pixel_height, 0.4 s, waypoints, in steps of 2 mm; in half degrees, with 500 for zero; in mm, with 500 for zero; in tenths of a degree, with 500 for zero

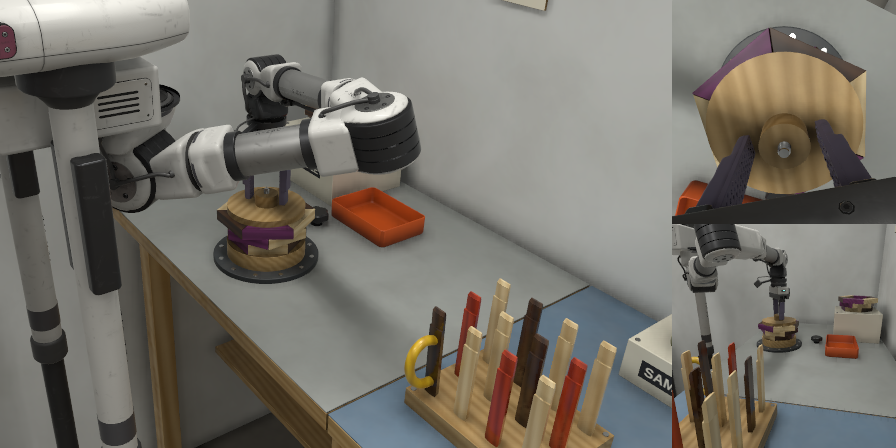R -100 596 1221, 0 100 0, -95 0 31, 56. Base. Camera 1587, 2 47 88, 100 -5 0

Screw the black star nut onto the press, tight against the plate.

R279172510500521500512 B500500500
